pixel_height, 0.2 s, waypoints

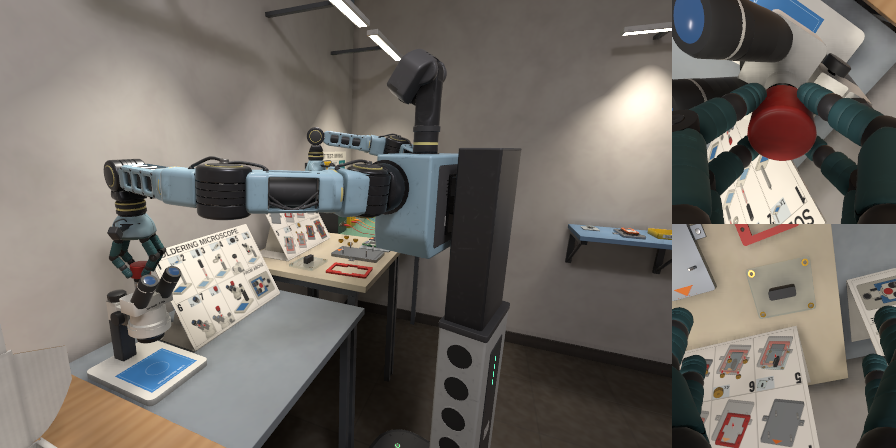R -76 182 1305, 0 100 0, -62 0 -78, 112, tips 19 -66 131, 19 66 131, -19 66 131, -19 -66 131. L -457 283 745, -2 100 5, -100 -1 -10, 18, tips 19 16 130, 19 -19 131, -19 -19 131, -19 17 131. Base. Camera 559, 0 22 97, 100 -1 0

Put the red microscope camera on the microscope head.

R315194377500500500500 L139271269500500500485t500489495i501521491m500521491r501480492 B500500500
